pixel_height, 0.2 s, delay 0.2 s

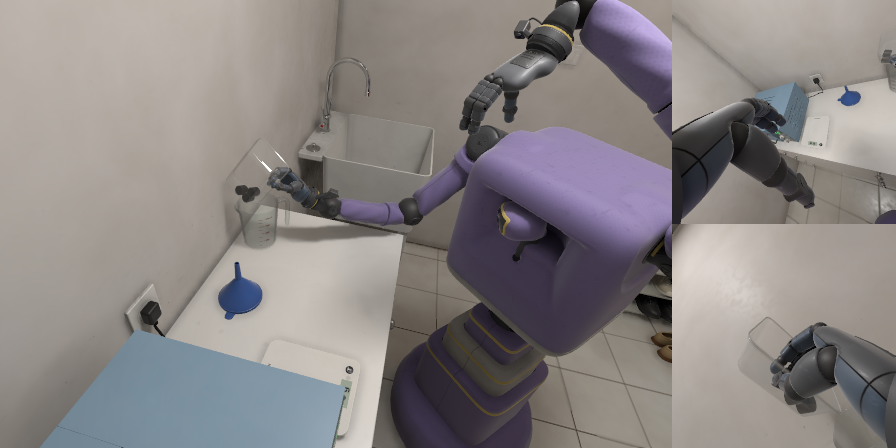R -123 525 840, -64 -28 -71, -53 -51 68, 0, tips 17 32 105, 26 44 106, 7 44 106. L 283 220 600, 0 100 0, 85 0 52, 83, tips 17 11 104, 26 -92 107, 7 -92 107. Camera 775, 5 61 79, 100 -8 0

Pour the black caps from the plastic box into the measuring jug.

R274181246481509510500t503526487i500482489m500490495 L490119555500500500500
